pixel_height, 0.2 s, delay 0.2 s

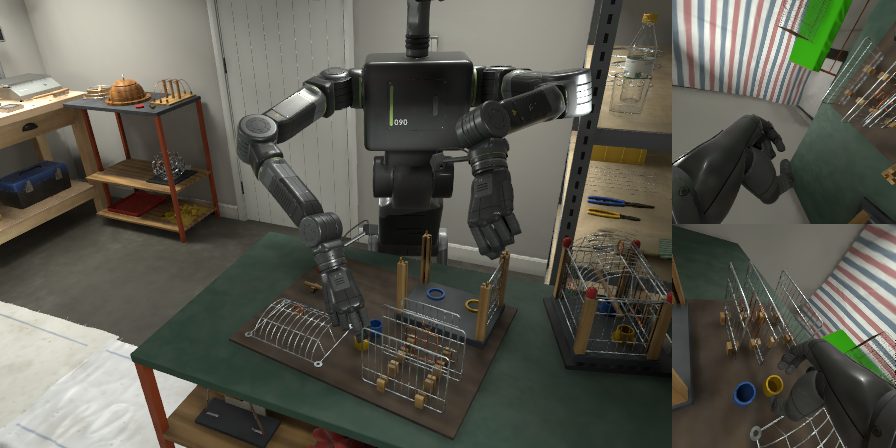R 20 695 841, 19 98 4, 22 0 -98, 41, tips 15 19 124, 24 75 125, 6 75 125, -10 40 66, -21 39 60. L 269 458 737, 47 86 -20, 54 -10 84, 5, tips 17 -33 106, 18 -61 108, 7 -44 74, -10 -41 66, -22 -39 60. Base. Camera 757, -2 47 88, 100 4 0

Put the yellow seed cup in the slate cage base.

R358327061500500500501t500500500i500500500r500500500l500500500 L504251298500500500501t500500500m500500499r500500499l500500500 B500500500
